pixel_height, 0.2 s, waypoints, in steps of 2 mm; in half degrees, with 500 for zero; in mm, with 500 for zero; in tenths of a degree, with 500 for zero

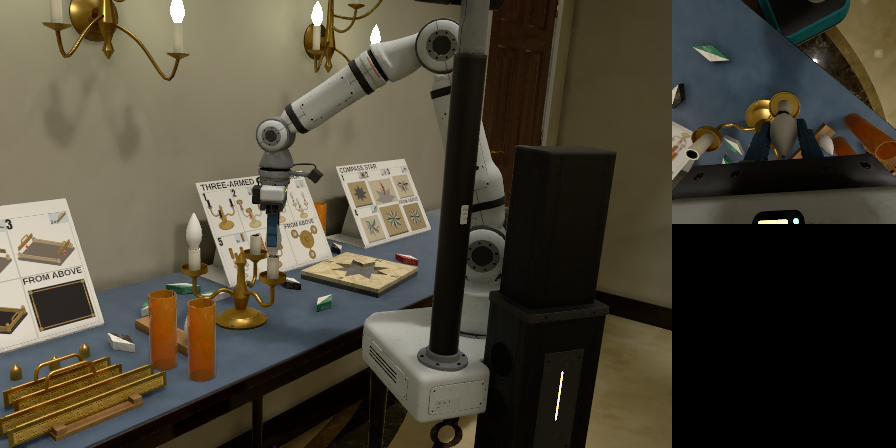R -121 335 1249, -1 100 1, 0 1 -100, 33. Base. Camera 1333, 1 23 97, 100 -4 0

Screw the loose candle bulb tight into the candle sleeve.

R272239498499555501497 B500500500
